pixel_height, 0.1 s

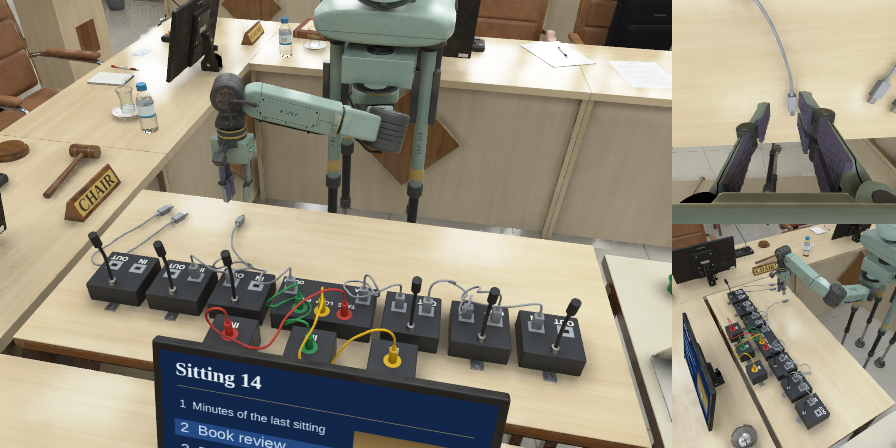R -220 712 1077, 0 100 -2, -97 0 25, 32. Base. Camera 827, 1 60 80, 100 -1 0

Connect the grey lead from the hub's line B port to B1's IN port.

R232189112512500497500
